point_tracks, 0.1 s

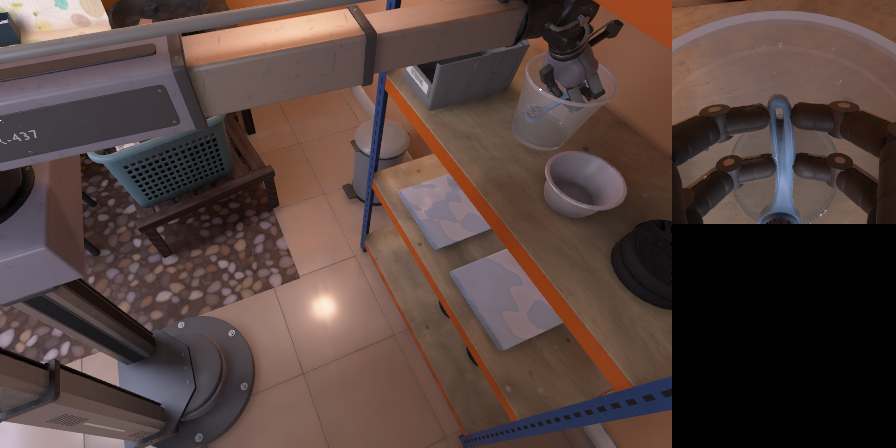R 497 -270 786, 54 30 79, 32 79 -52, 11, tips 18 -15 130, 18 12 130, -18 13 130, -18 -13 130. Camera 601, 0 -55 -83
0: (568.2, 57.6, 0.692)
1: (566.2, 90.4, 0.794)
2: (575.6, 99.3, 0.778)
3: (0.018, -0.015, 0.130)
4: (0.018, 0.012, 0.130)
5: (-0.018, 0.013, 0.130)
6: (-0.018, -0.013, 0.130)

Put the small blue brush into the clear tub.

0: (565.9, 61.6, 0.698)
1: (565.8, 95.1, 0.798)
2: (571.9, 100.9, 0.788)
3: (0.018, -0.012, 0.128)
4: (0.018, 0.006, 0.128)
5: (-0.018, 0.006, 0.127)
6: (-0.018, -0.006, 0.126)
